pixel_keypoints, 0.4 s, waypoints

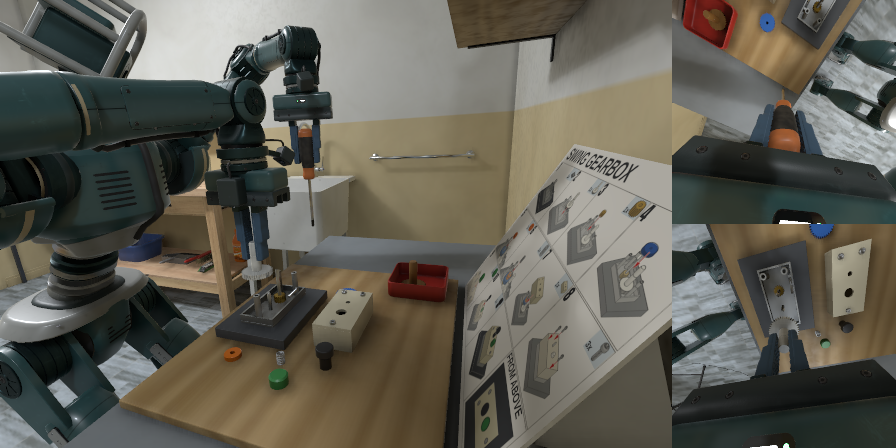R -121 40 511, 5 96 26, 93 4 -36, 14. L -59 -136 696, 6 97 25, -100 4 8, 29. Base. Camera 1159, -6 -96 -26

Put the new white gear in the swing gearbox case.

R418423536422538529433539539 L466306500466399498475398501 B500500500
